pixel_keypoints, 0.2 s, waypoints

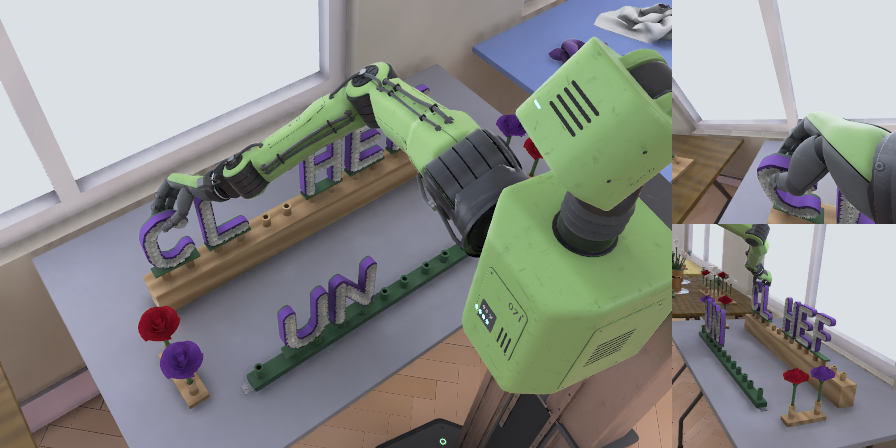R -349 -11 1305, -58 76 30, -59 -64 49, 24, tips 16 24 125, 21 63 126, 4 63 125, -12 63 122. Base. Camera 2055, 1 -62 -79

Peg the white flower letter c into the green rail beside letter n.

R355414491327491494322477488t503534487i499480493m500492496r501494498 B500500500
